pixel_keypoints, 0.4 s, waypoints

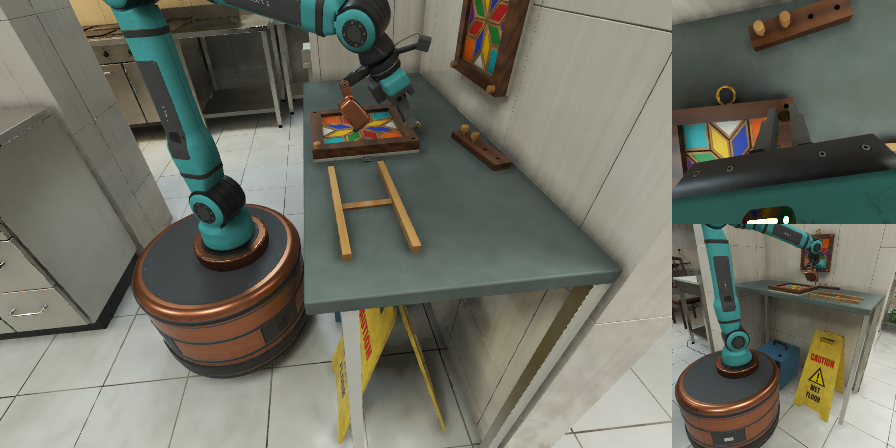R 163 -235 738, 51 61 61, 18 61 -77, 17. Camera 1232, -6 -77 -63

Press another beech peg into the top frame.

R554273503574341494577346511
